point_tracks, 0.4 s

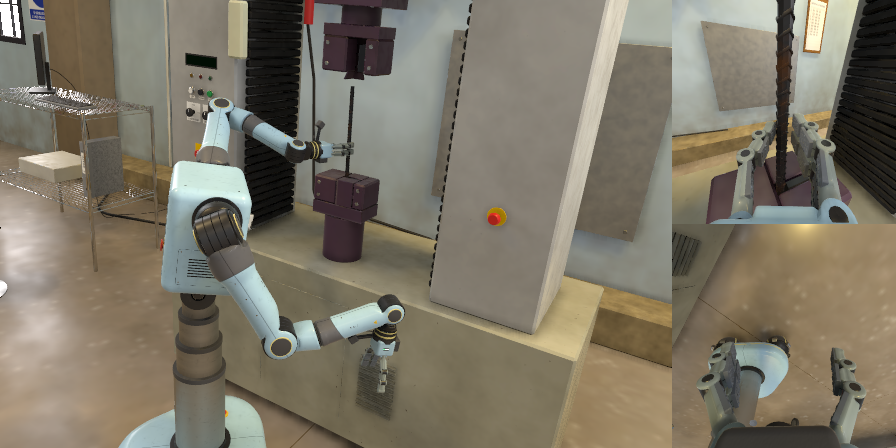R 111 452 1625, -18 93 32, 23 36 -91, 104. L 49 -288 2092, 83 -14 53, 55 32 -77, 22. Camera 1622, 7 -93 -35
0: (381.5, 342.1, 1.587)
1: (367.0, 364.9, 1.682)
2: (379.2, 390.8, 1.569)
10: (321.0, 148.5, 2.028)
11: (351.2, 147.7, 2.076)
12: (344.9, 145.3, 2.108)

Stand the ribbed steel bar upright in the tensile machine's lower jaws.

0: (381.5, 341.9, 1.587)
1: (367.1, 364.8, 1.681)
2: (379.3, 390.6, 1.569)
10: (318.2, 147.9, 2.017)
11: (350.9, 148.0, 2.053)
12: (340.0, 143.8, 2.109)
